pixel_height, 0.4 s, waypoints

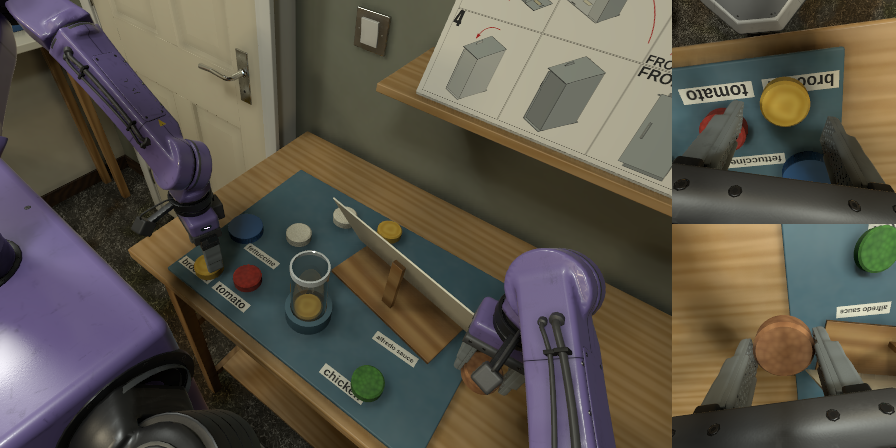R 246 529 228, 1 100 1, -85 0 53, 54. L -208 608 483, 0 100 0, -58 0 81, 75. Base. Camera 682, 5 73 68, 100 -7 0

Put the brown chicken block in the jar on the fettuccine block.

R380303188499504500499 L204250068500500500500 B500500500
